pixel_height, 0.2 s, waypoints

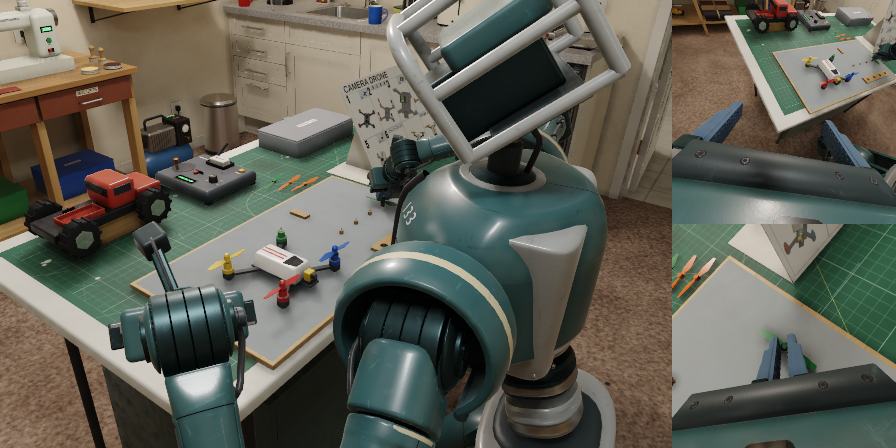R 127 630 1292, -15 77 63, 97 0 23, 11. L -167 405 501, -27 58 76, 94 1 33, 110. Base. Camera 674, 0 48 87, 100 -1 0

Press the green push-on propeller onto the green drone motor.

R382192051500500500489 B500500500
